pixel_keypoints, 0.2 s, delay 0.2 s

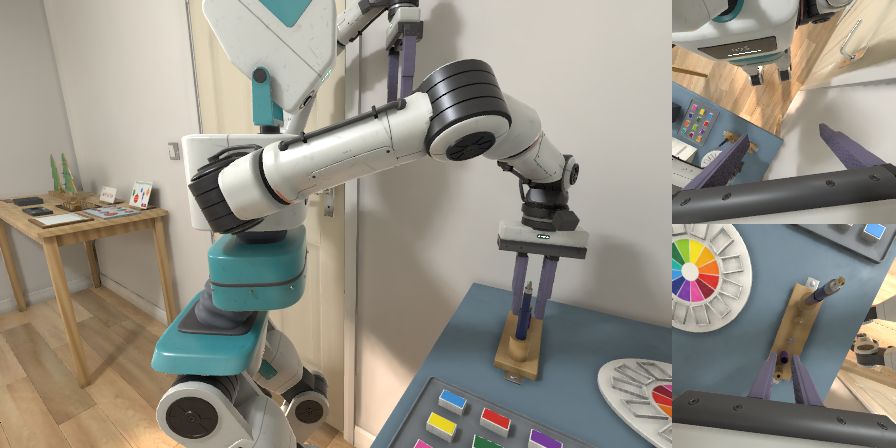R 366 163 590, 0 97 25, -92 -9 38, 27. L 148 -298 731, 0 97 25, -4 -25 97, 128. Base. Camera 360, 0 -97 -25

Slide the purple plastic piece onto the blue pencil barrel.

R698547506702638506674630506 L564227500 B500500500
